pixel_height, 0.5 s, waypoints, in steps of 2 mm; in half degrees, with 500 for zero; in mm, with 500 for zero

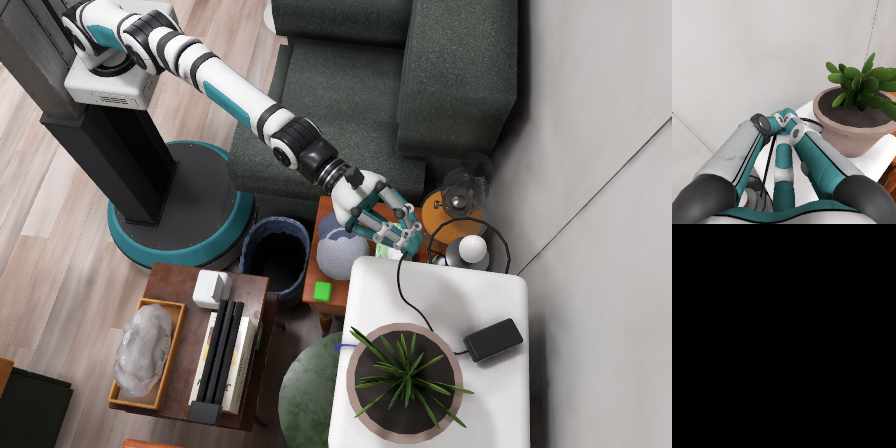R 115 750 314, 73 11 -68, -36 90 -24, 0, tips 0 -7 148, 8 -4 151, 6 6 151, -3 4 150, -9 -5 147. Camera 2089, 0 91 42, 100 0 0

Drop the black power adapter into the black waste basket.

R414230693500500500550t500530478i455515464m472463465r526465465l534513469
